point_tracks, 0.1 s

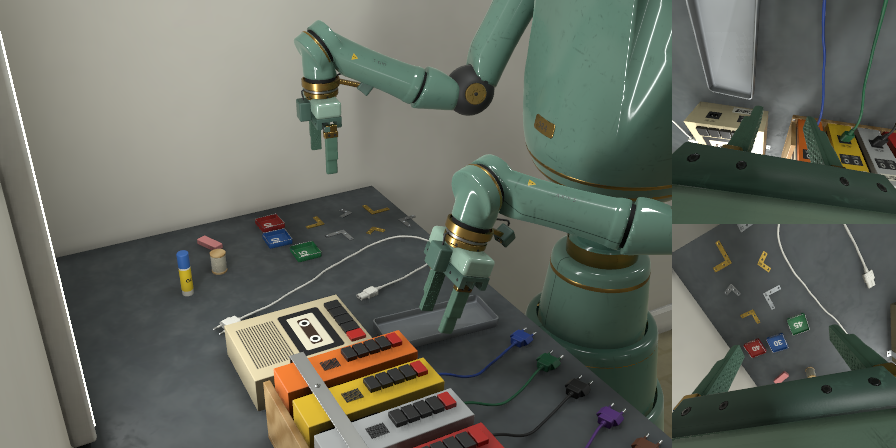R -24 -132 1443, 3 88 48, 26 45 -85, 110. L 152 135 1136, -27 90 35, 35 43 -83, 53. Base. Camera 1548, -3 -88 -48
0: (320.1, 93.5, 1.386)
1: (314.5, 141.6, 1.499)
2: (331.4, 167.2, 1.388)
10: (462.8, 241.8, 1.094)
11: (447.9, 326.0, 1.105)
12: (425.7, 300.4, 1.166)
base: (0.000, 0.000, 0.000)

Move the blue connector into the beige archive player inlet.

0: (320.2, 93.7, 1.386)
1: (314.6, 141.7, 1.499)
2: (331.4, 167.4, 1.388)
10: (470.2, 262.2, 1.065)
11: (446.1, 347.3, 1.068)
12: (422.4, 321.2, 1.126)
